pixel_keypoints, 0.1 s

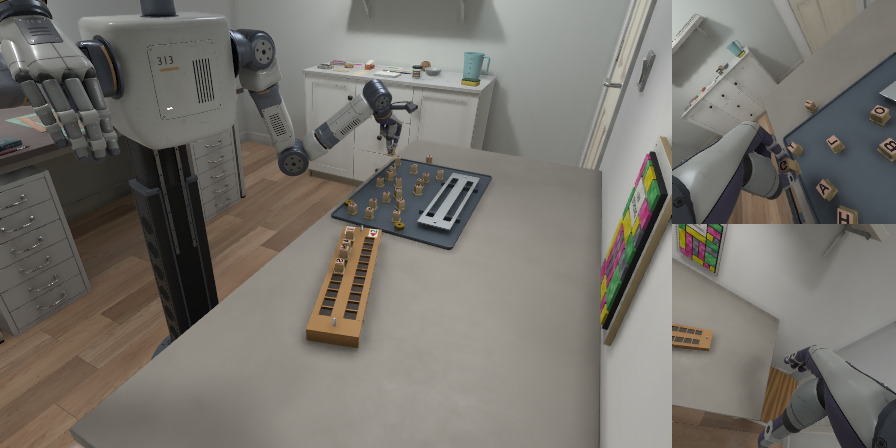R -312 -110 528, -1 86 50, 73 35 -59, 96, tips 15 -12 123, 21 106 124, 4 106 125, -13 107 122, -28 104 102. L 188 -255 1414, 0 86 51, -51 43 -74, 5, tips 15 -33 124, 15 -60 126, 7 -45 63, -10 -42 56, -22 -41 51. Base. Camera 1434, 1 -86 -50

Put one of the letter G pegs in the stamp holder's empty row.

R222213500 L557327470553382474555380469t502482494i503518494m500500500r500500500l500500500 B500500500
